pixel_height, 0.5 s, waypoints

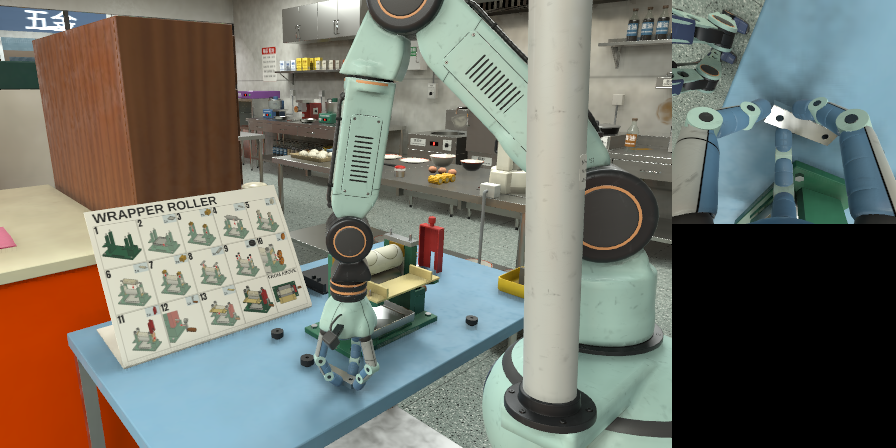R 19 479 747, 0 100 0, -66 0 75, 24, tips 0 -22 145, 16 8 146, -17 10 146. Base. Camera 501, 0 27 96, 100 0 0

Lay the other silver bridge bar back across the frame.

R348372029500500500485t500504499i488497495m512496495 B500500500
